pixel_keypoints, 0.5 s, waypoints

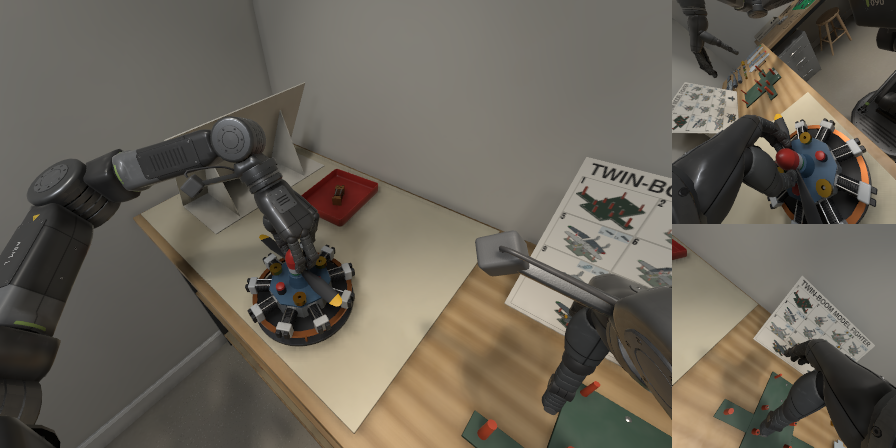R 240 131 308, 8 73 68, 67 -54 51, 96, tips 15 -12 123, 21 106 124, 4 106 125, -13 107 122, -28 104 102. L -77 61 551, 8 73 68, -70 -44 56, 33, tips 14 -22 124, 24 -71 125, 6 -69 125, -10 -43 56, -22 -41 51. Base. Camera 1398, -8 -73 -68

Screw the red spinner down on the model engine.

R804585500 L443467489447532494468556485t501505500i500496500m500494500r500502508l500502506 B500500500
